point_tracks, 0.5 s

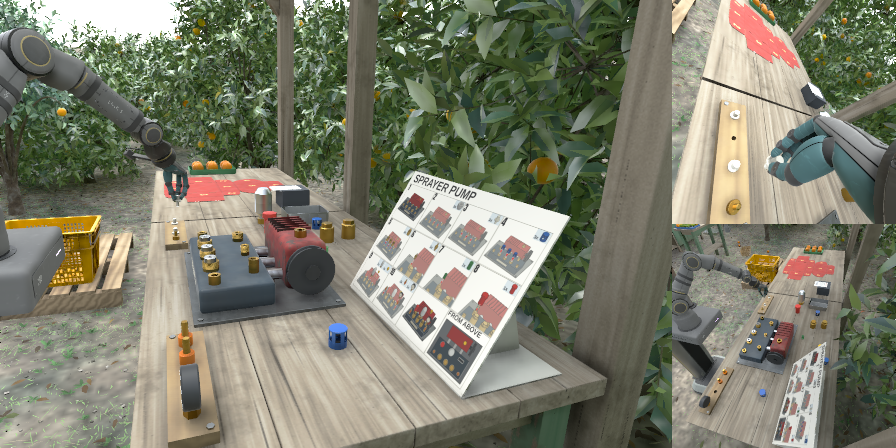R -457 -81 1278, -3 96 27, 38 -24 89, 5, tips 13 29 104, 20 46 105, 5 48 105. Base. Camera 412, 3 -96 -27
0: (173.1, 153.1, 1.246)
1: (172.9, 195.8, 1.267)
2: (179.1, 194.2, 1.289)
3: (0.013, 0.029, 0.104)
4: (0.020, 0.046, 0.105)
5: (0.005, 0.048, 0.105)
base: (0.000, 0.000, 0.000)

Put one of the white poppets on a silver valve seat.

0: (183.8, 148.7, 1.130)
1: (184.0, 195.6, 1.153)
2: (189.3, 194.3, 1.171)
3: (0.014, 0.036, 0.102)
4: (0.019, 0.042, 0.104)
5: (0.005, 0.045, 0.104)
